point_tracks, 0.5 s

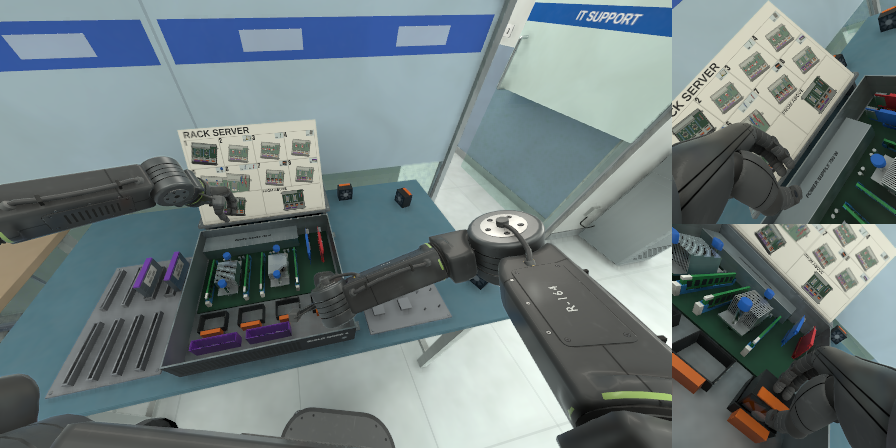R -35 193 597, 0 68 73, -19 -72 67, 19, tips 12 24 105, 19 55 106, 5 56 106, -8 34 56, -18 33 50. L -289 -24 604, 0 69 72, -8 72 -69, 18, tips 13 -24 104, 20 -54 105, 6 -55 105, -8 -34 56, -18 -33 50. Base. Camera 634, 0 -70 -72
0: (319.8, 271.8, 0.510)
1: (323.1, 302.4, 0.584)
2: (320.8, 288.8, 0.610)
3: (0.012, 0.024, 0.105)
4: (0.019, 0.055, 0.106)
5: (0.005, 0.056, 0.106)
6: (-0.008, 0.034, 0.056)
7: (-0.018, 0.033, 0.050)
10: (210.0, 176.5, 0.518)
11: (225.0, 218.9, 0.591)
12: (230.7, 209.3, 0.617)
13: (0.013, -0.024, 0.104)
14: (0.020, -0.054, 0.105)
15: (0.006, -0.055, 0.105)
16: (-0.008, -0.034, 0.056)
17: (-0.018, -0.033, 0.050)
base: (0.000, 0.000, 0.000)

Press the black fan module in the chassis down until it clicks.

0: (319.6, 268.1, 0.503)
1: (323.4, 301.6, 0.573)
2: (320.7, 285.5, 0.605)
3: (0.012, 0.024, 0.104)
4: (0.021, 0.062, 0.107)
5: (0.006, 0.063, 0.109)
7: (-0.018, 0.032, 0.049)
10: (210.3, 176.4, 0.520)
11: (225.2, 218.7, 0.594)
12: (230.9, 209.1, 0.620)
13: (0.013, -0.025, 0.104)
14: (0.020, -0.055, 0.106)
16: (-0.009, -0.033, 0.056)
